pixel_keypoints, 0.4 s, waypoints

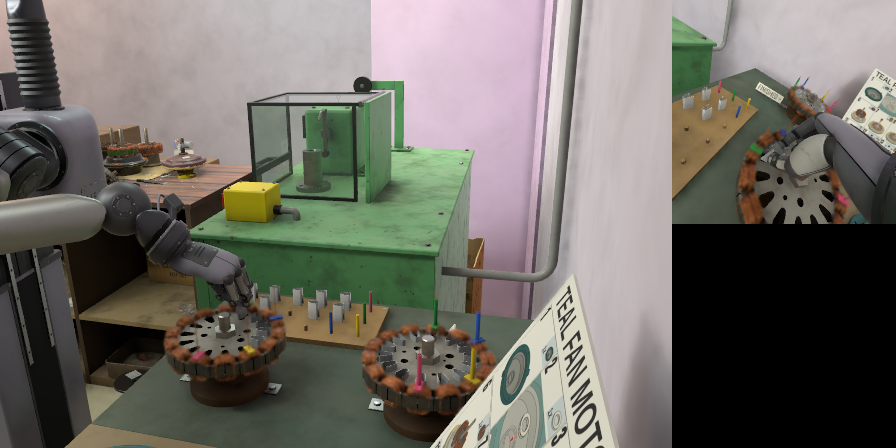R -140 109 819, 24 78 58, 93 -1 -38, 1, tips 13 30 104, 13 50 105, 5 37 59, -8 35 53. Base. Camera 449, -3 -95 -31

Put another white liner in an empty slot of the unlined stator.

R373513510396615500407615502t500503499i501497500m500500500r500500500 B500500500
